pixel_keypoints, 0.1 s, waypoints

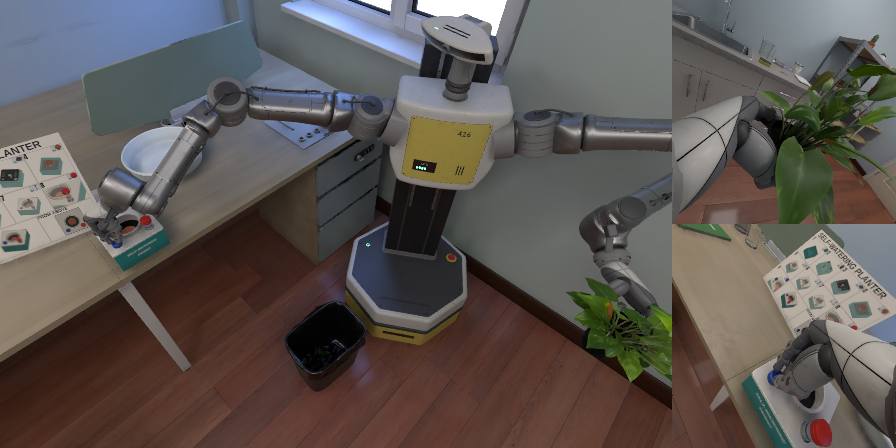R -618 40 1055, -1 67 74, -96 -20 17, 2, tips 17 38 134, 25 59 136, 7 55 134, -11 43 71. L 544 216 749, -59 79 -13, -76 -50 43, 71, tips 12 -8 134, 25 -100 137, 8 -92 135, -11 -47 60. Base. Camera 1681, 1 -66 -75

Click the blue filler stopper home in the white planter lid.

R261482511284526512279525511t501504500i500500500m500501501r500500499 L803588500753645496795680505t494484499i500500500m500514497r500500500 B500500501
